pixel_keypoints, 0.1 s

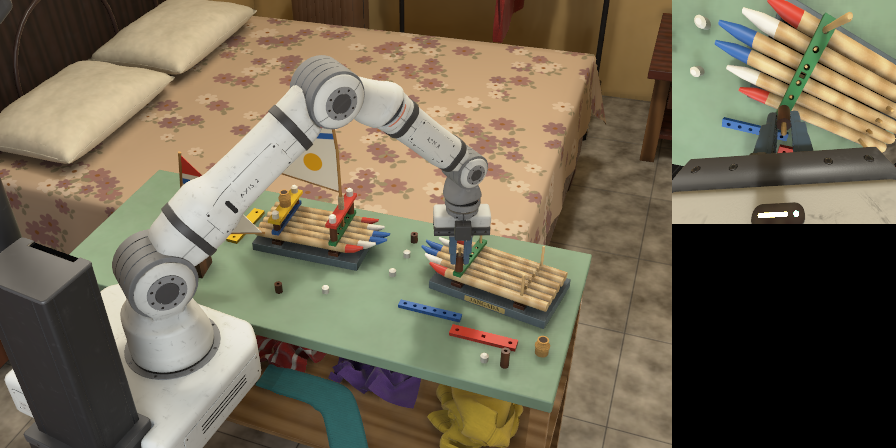R 256 69 1666, 5 80 59, 100 -1 -7, 16. Camera 1154, -6 -80 -59

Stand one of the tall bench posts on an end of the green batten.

R624477500611548500632547500
